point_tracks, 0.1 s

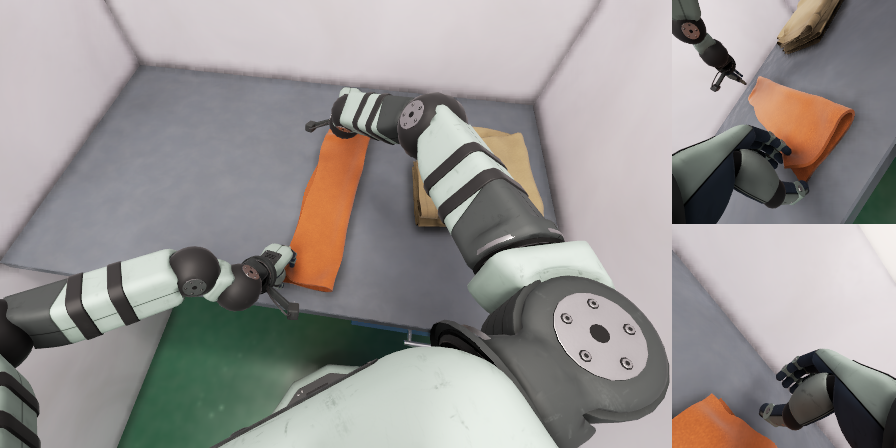R 29 -301 879, 6 7 100, 11 -99 7, 33, tips 13 16 105, 17 62 105, 3 62 105, -10 63 103. L -107 105 691, 0 49 87, -30 83 -47, 36, tips 13 -15 104, 18 -64 105, 3 -63 105, -10 -64 102. Base. Head -26 60. Camera 1510, 0 -49 -87
0: (344.6, 89.1, 0.760)
1: (344.9, 120.3, 0.878)
2: (347.1, 101.0, 0.881)
3: (0.013, 0.016, 0.105)
4: (0.017, 0.062, 0.105)
5: (0.003, 0.062, 0.105)
6: (-0.010, 0.063, 0.103)
10: (275.3, 248.5, 0.587)
11: (279.0, 284.9, 0.678)
12: (289.1, 260.9, 0.704)
13: (0.013, -0.015, 0.104)
14: (0.018, -0.064, 0.105)
15: (0.003, -0.063, 0.105)
16: (-0.010, -0.064, 0.102)
base: (0.000, 0.000, 0.000)
head: (-0.451, 1.051)

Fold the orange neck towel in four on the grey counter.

0: (344.6, 89.2, 0.760)
1: (344.9, 120.3, 0.878)
2: (347.2, 101.0, 0.881)
3: (0.013, 0.017, 0.105)
5: (0.004, 0.062, 0.106)
10: (274.2, 249.0, 0.591)
11: (278.0, 285.1, 0.683)
12: (288.0, 261.3, 0.709)
